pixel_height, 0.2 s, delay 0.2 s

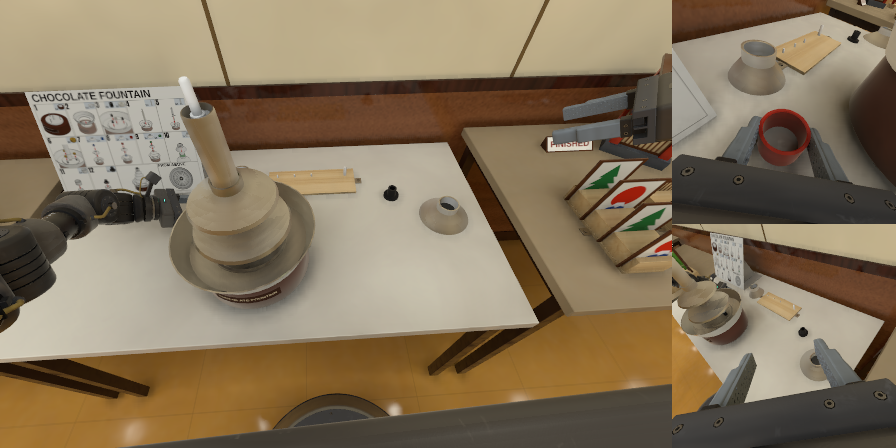R 366 252 401, -66 57 49, 60 0 80, 73. L -377 612 549, 74 48 47, 54 0 -84, 56. Base. Camera 641, 0 78 62, 100 0 0

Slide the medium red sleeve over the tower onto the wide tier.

R567123390 L199195075500500500490 B500500500
